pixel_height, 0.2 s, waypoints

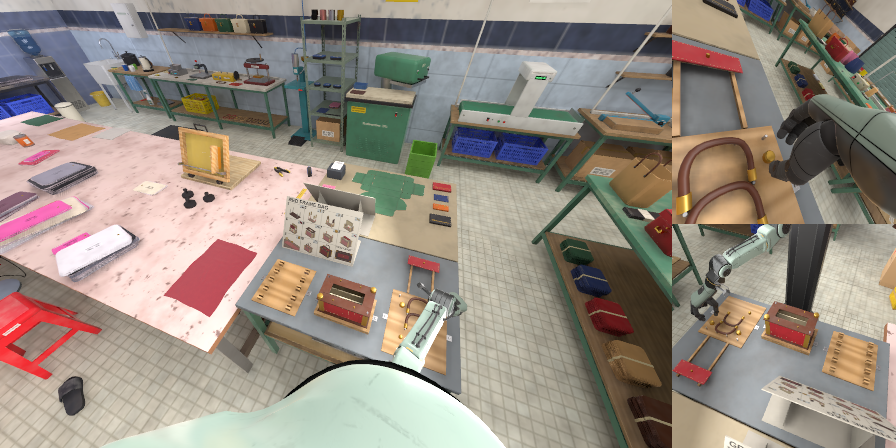R 453 943 400, 0 100 -1, 91 1 42, 41, tips 20 26 149, 30 86 150, 8 86 150, -13 48 80. Base. Head 23 46. Camera 1011, 0 72 70, 100 0 0

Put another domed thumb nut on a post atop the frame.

R441312048501500499499t500500500m500500500r500500499 B500500500
